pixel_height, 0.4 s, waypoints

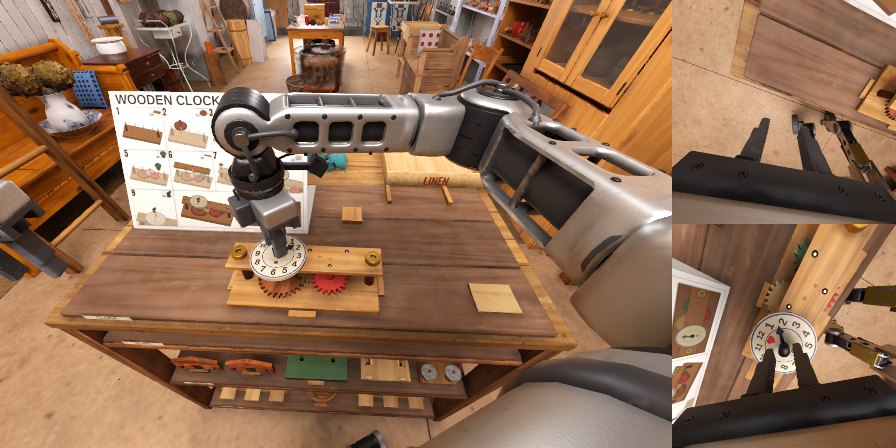R -103 332 285, 0 100 0, 60 0 -80, 25. L -395 277 196, 0 100 0, 100 0 9, 40. Base. Head -23 45. Camera 467, 0 71 71, 100 0 0

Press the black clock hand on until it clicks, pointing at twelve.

R274240142500500500500 L033267189 B500500500 E501500
